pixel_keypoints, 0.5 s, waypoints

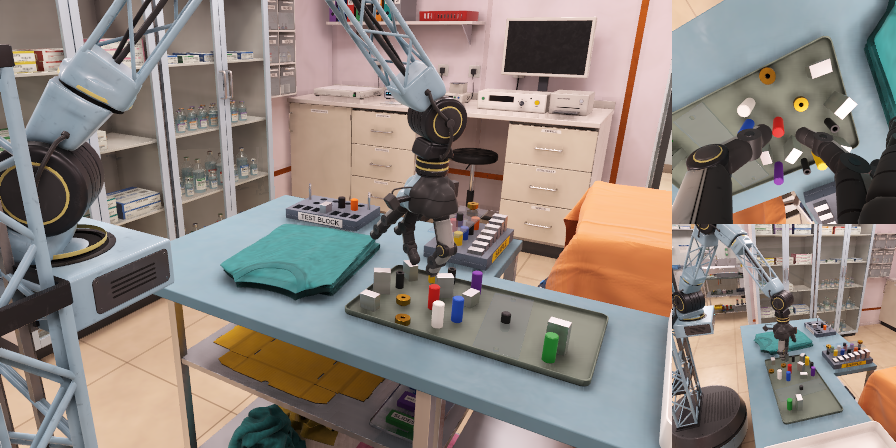R 171 69 1047, -2 92 39, -50 -34 79, 30, tips 0 -27 176, 30 124 157, 0 25 178, -30 123 159. Base. Camera 537, 0 -94 -34

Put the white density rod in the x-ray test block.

R608498448610595451595580449t500501500i500500500m500500500r500502498 B500500500
